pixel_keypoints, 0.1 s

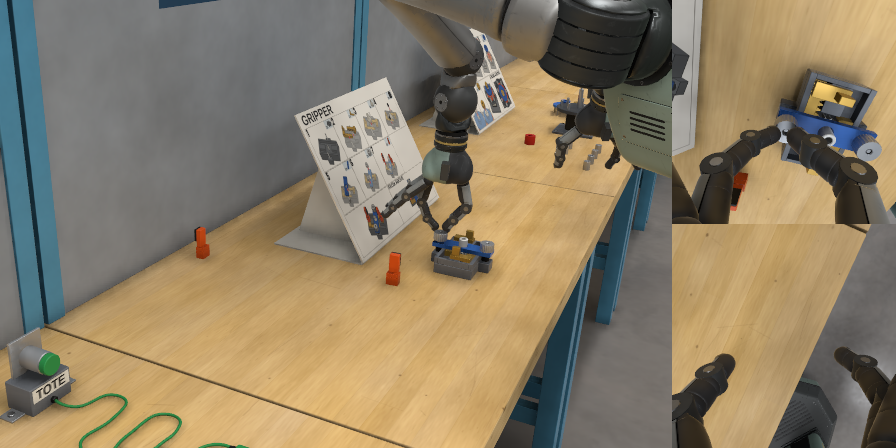R 519 -130 1644, -4 71 70, 100 2 4, 89, tips 0 -54 146, 23 103 129, 0 53 147, -23 102 129. L 197 -3 1481, -6 92 38, 97 15 -21, 4, tips 0 12 145, 23 -103 129, 0 -11 147, -23 -103 129. Base. Camera 619, 4 -93 -37

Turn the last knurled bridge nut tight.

R762337500719405500772407500t500500500i500499500m500500500r500500500 L610411501614506496593497506t500511504i500500500m500493502r500500500 B500500500
